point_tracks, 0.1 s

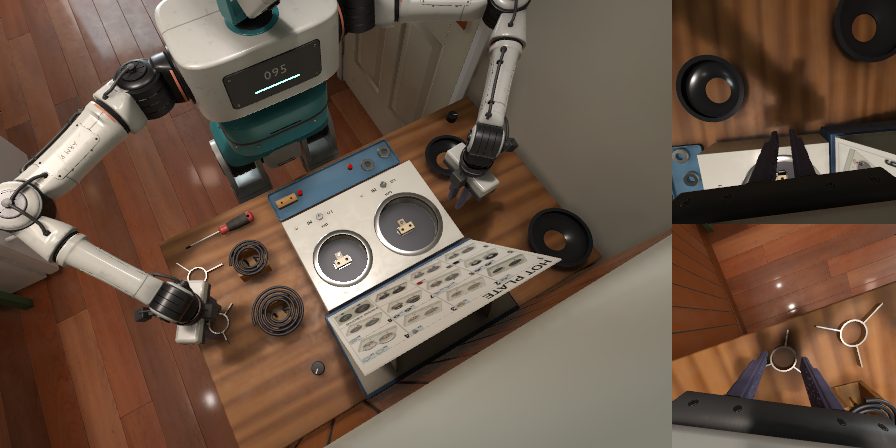R -302 242 973, 2 37 93, -1 -93 38, 60. L 314 -64 1028, 5 40 92, 53 76 -36, 20. Base. Camera 1809, -1 -38 -93
0: (196.3, 312.9, 0.862)
1: (211.2, 337.5, 0.958)
2: (214.6, 304.5, 0.988)
10: (466.9, 175.2, 0.919)
11: (460.1, 204.3, 1.021)
12: (450.3, 193.0, 1.036)
base: (0.000, 0.000, 0.000)

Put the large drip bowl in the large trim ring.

0: (196.4, 312.8, 0.863)
1: (211.2, 337.4, 0.959)
2: (214.6, 304.4, 0.989)
10: (487.6, 180.0, 0.921)
11: (480.6, 208.8, 1.023)
12: (468.5, 197.6, 1.038)
